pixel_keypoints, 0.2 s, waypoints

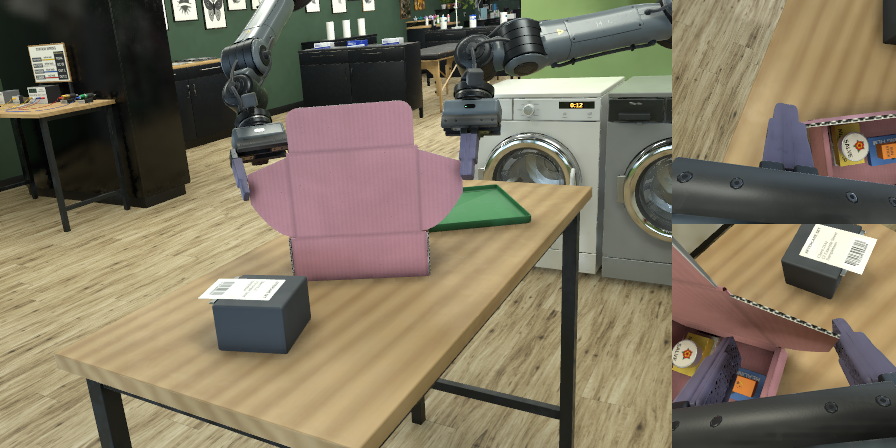R -112 -66 1177, 30 86 -43, -94 18 -29, 90. L 222 -90 1117, -13 96 -23, -93 -3 37, 0. Base. Camera 460, -9 -95 -30

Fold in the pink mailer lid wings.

R430359518473432515417445521 L628320523616416524628416524 B500500500
